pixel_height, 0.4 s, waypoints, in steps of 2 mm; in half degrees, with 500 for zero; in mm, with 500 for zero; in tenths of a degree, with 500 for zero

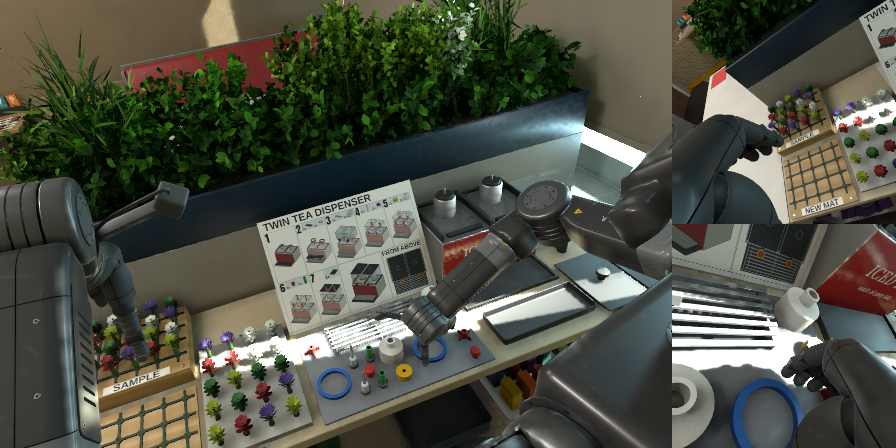R 112 841 697, 0 100 1, 36 -1 93, 85, tips 15 -4 124, 21 97 126, 4 97 125, -12 98 122, -27 96 106. L -289 358 370, 0 100 0, 51 0 -86, 96, tips 15 12 123, 21 -106 124, 4 -106 125, -13 -107 122, -28 -104 102. Base. Camera 1670, -7 56 82, 99 13 0

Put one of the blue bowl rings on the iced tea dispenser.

R429346409499500500501t500500500i500500500m500499500r500501500l499502499 L130318656500500500500 B500500500
